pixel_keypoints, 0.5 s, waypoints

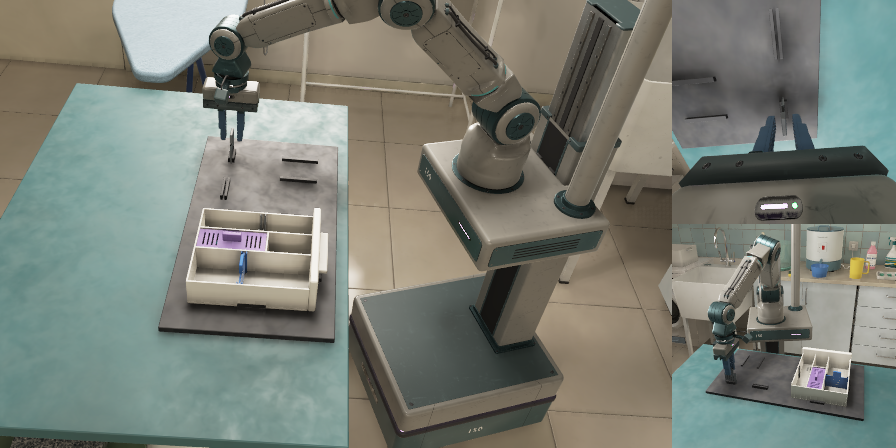R -224 -194 1474, -9 74 66, -100 -8 -5, 24. Camera 943, 9 -74 -67

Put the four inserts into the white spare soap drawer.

R395292501401366500391365501
